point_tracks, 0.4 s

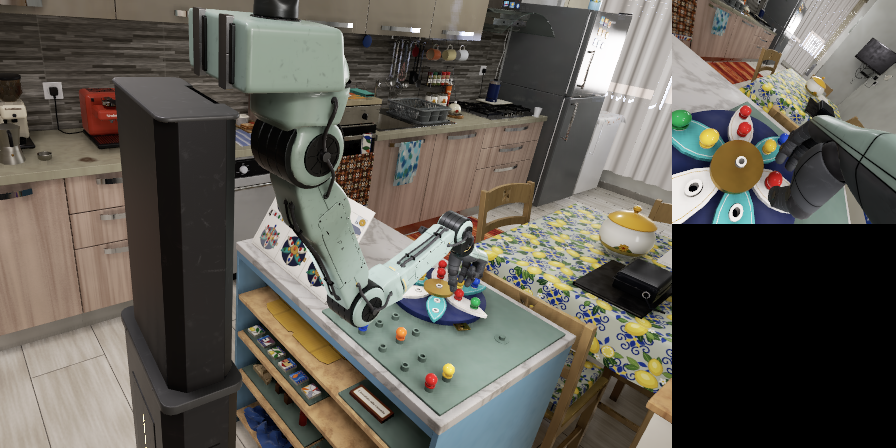R 359 171 1403, -7 88 46, 74 -27 62, 34, tips 19 28 148, 31 81 150, 8 82 149, -13 49 72. Base. Camera 812, 11 -90 -43
0: (466.4, 246.2, 1.347)
1: (453.0, 285.1, 1.386)
2: (463.8, 278.6, 1.420)
3: (0.019, 0.028, 0.148)
4: (0.031, 0.081, 0.150)
5: (0.008, 0.082, 0.149)
6: (-0.013, 0.049, 0.072)
base: (0.000, 0.000, 0.000)

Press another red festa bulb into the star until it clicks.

0: (439.7, 246.2, 1.323)
1: (426.0, 285.3, 1.363)
2: (439.1, 279.8, 1.393)
3: (0.019, 0.030, 0.148)
4: (0.031, 0.082, 0.150)
5: (0.008, 0.083, 0.150)
6: (-0.013, 0.049, 0.079)
